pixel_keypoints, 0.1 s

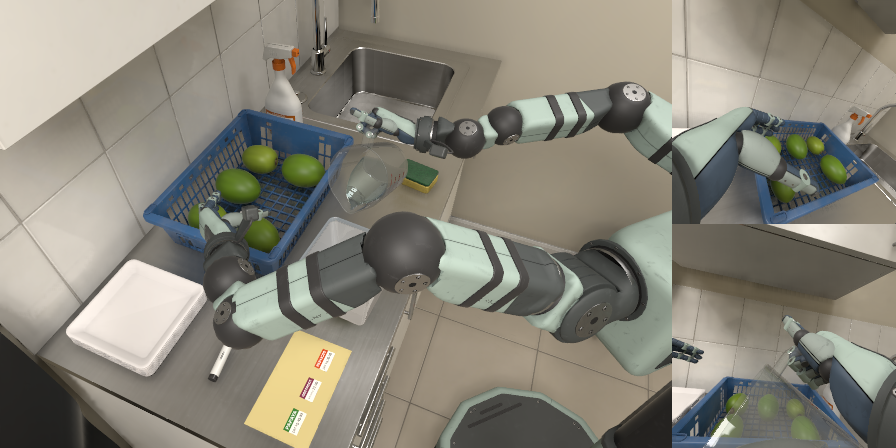R 31 -149 871, -85 48 23, -50 -87 -2, 0, tips 54 81 67, 19 36 52, 4 37 48, -10 38 47. L -165 -33 813, 38 -42 82, 92 28 -29, 81, tips 12 10 103, 18 -88 105, 3 -89 106, -11 -90 102. Camera 842, -1 -67 -74

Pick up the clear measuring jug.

R571324484516386493511372492t500500500i501500498m500502498r500501498 L360516499t500500501i500498500m500500500r501501500
